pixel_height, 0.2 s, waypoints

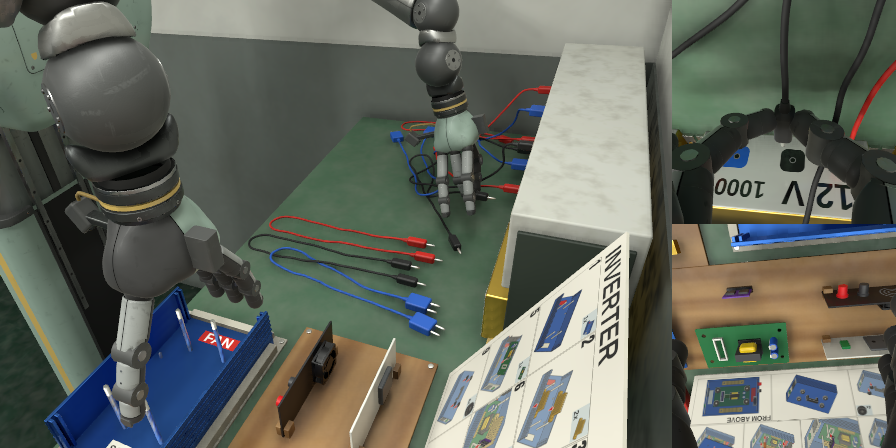R -159 352 338, 0 100 0, 42 0 91, 126, tips 0 -75 145, 23 74 147, 0 74 147, -23 74 147. L 212 519 836, 26 94 -23, 50 7 86, 7, tips 0 13 143, 23 -81 144, 0 -12 145, -23 -81 144. Base. Camera 567, -4 57 82, 100 7 0

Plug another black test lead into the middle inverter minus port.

R188339215 L480191042500498499493t500469481i500500500m500544466r500502500 B500500500
